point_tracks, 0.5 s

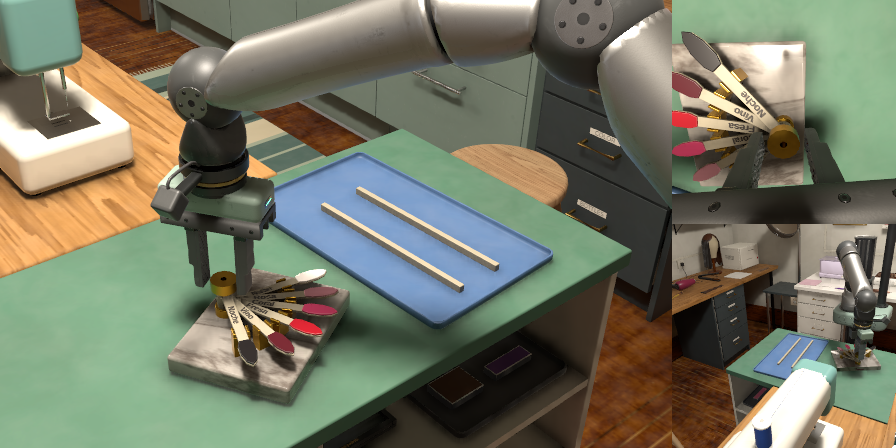R -123 58 981, -1 84 54, -96 -17 24, 38. Camera 1451, 1 -84 -54
0: (214.7, 180.8, 0.916)
1: (247.0, 281.3, 0.974)
2: (197.3, 271.6, 0.988)

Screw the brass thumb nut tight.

0: (214.5, 180.8, 0.917)
1: (231.5, 275.8, 0.983)
2: (212.9, 277.7, 0.980)
